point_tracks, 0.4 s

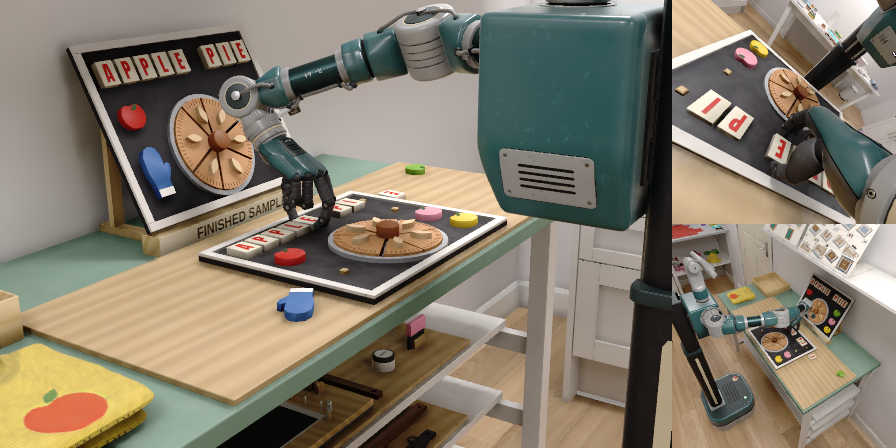R -47 -11 1492, 5 96 28, 81 12 -57, 41, tips 15 19 124, 24 74 126, 6 74 126, -10 40 66, -21 39 60. Base. Camera 480, -2 -95 -30
0: (302.4, 145.5, 1.459)
1: (292.3, 214.3, 1.509)
2: (321.4, 218.7, 1.475)
3: (0.015, 0.019, 0.124)
4: (0.024, 0.074, 0.126)
5: (0.006, 0.074, 0.126)
6: (-0.010, 0.040, 0.066)
7: (-0.021, 0.039, 0.060)
base: (0.000, 0.000, 0.000)

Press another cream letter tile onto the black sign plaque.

0: (302.3, 144.0, 1.459)
1: (296.8, 213.6, 1.504)
2: (316.8, 216.5, 1.480)
3: (0.018, 0.048, 0.116)
4: (0.022, 0.057, 0.122)
5: (0.006, 0.059, 0.120)
6: (-0.010, 0.040, 0.063)
7: (-0.020, 0.039, 0.056)
